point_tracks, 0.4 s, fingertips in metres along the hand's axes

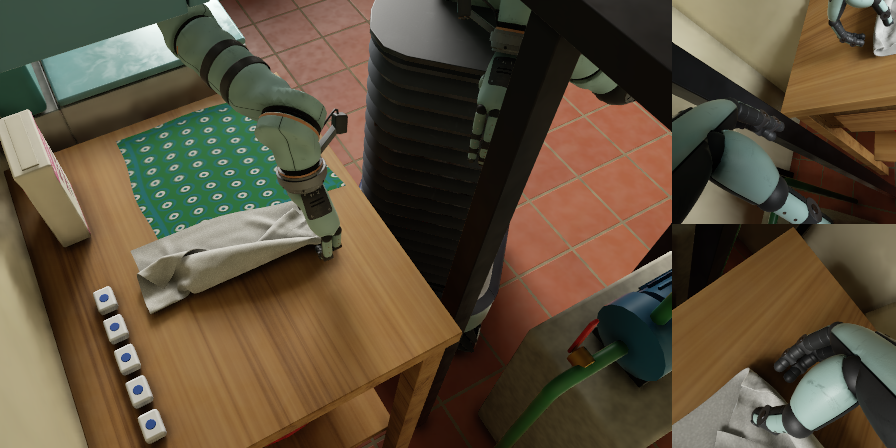R -27 10 892, -14 30 94, 44 87 -21, 37, tips 13 15 104, 18 65 105, 3 64 105. L 206 -131 862, 0 56 83, 28 -79 54, 81, tips 13 10 103, 18 -89 104, 3 -89 105. Camera 783, 0 -56 -83
0: (327.6, 202.7, 0.779)
1: (308.3, 212.9, 0.898)
2: (325.2, 247.2, 0.886)
3 thumb: (0.013, 0.015, 0.104)
4 index: (0.018, 0.065, 0.105)
5 middle: (0.003, 0.064, 0.105)
10: (499.5, 64.6, 0.763)
11: (485.9, 105.9, 0.890)
12: (475.0, 156.6, 0.835)
13 thumb: (0.013, 0.010, 0.103)
14 index: (0.018, -0.089, 0.104)
15 middle: (0.003, -0.089, 0.105)

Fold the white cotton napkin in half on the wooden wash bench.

0: (306.7, 167.0, 0.786)
1: (291.1, 196.5, 0.902)
2: (316.3, 225.6, 0.883)
3 thumb: (0.012, 0.013, 0.104)
4 index: (0.018, 0.066, 0.104)
5 middle: (0.003, 0.066, 0.105)
10: (499.3, 64.4, 0.763)
11: (485.6, 105.8, 0.890)
12: (474.8, 156.5, 0.835)
